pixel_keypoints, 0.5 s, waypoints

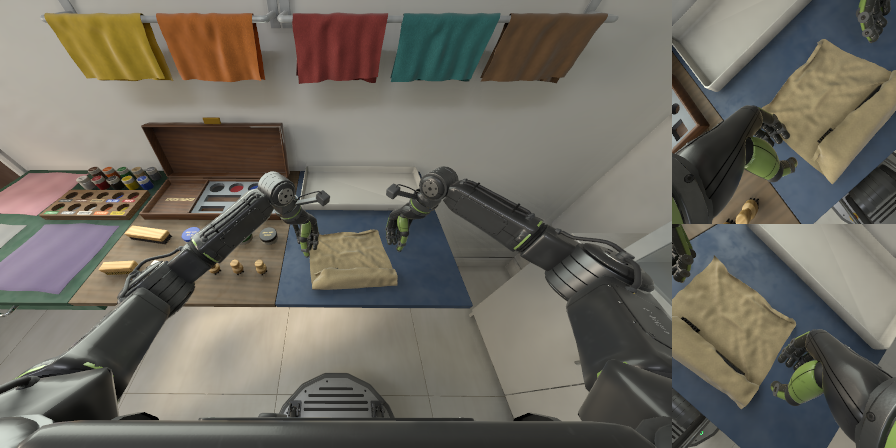R 176 58 663, -9 95 31, -24 -32 92, 31, tips 15 24 124, 21 70 125, 4 71 125, -13 71 122, -28 73 110. L -76 74 655, 8 95 31, -25 32 -91, 31, tips 15 -24 124, 21 -70 125, 4 -70 125, -13 -71 121, -28 -72 109. Base. Head 0 49. Camera 1404, 0 -66 -75

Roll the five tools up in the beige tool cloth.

R553459507549517560542500555t500500500i500500500m500500500r500500500l500500500 L469467512470526565477508559t500500500i500500500m500500500r500500500l500500500 B500500500
